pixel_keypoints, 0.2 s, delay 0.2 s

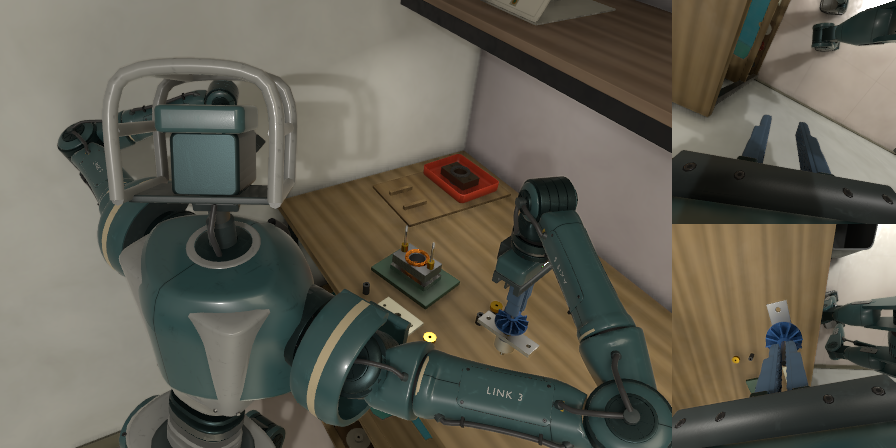R 288 130 902, -1 78 62, -75 41 -52, 7. L -228 -88 1252, -1 78 62, -75 41 -52, 32. Base. Camera 930, 1 -78 -62

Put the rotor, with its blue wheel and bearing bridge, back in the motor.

R663500567654578559647587564 L391368500 B500500500
